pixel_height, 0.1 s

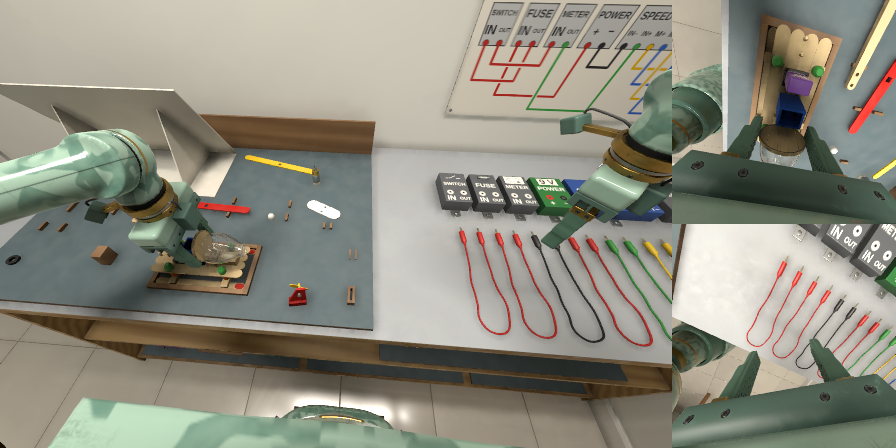R 363 323 249, 1 100 0, 79 0 61, 69. L -261 413 272, 10 99 6, 7 -6 100, 59. Base. Camera 514, 0 78 62, 100 0 0

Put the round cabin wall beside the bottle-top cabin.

R564226191 L201245099496500506490 B500500500
